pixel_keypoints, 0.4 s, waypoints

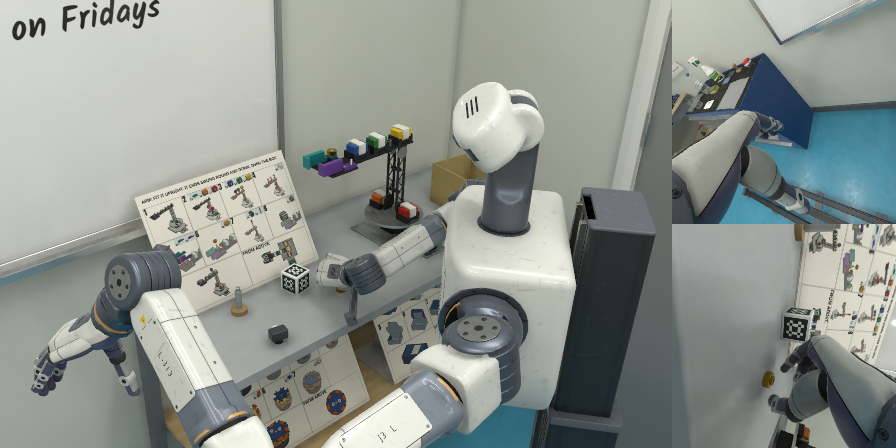R 10 141 1834, 25 18 95, -95 -16 28, 22, tips 15 21 124, 15 72 126, 6 44 74, -10 40 66, -21 39 59. L -340 222 1052, -1 87 48, 98 10 -16, 96, tips 15 12 123, 21 -106 124, 4 -106 125, -13 -107 122, -28 -104 102. Base. Camera 1039, 1 -87 -48

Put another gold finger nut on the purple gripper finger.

R491585505510595505496591504t500500500i499500500m500500500r500501499l500500500 L245630500
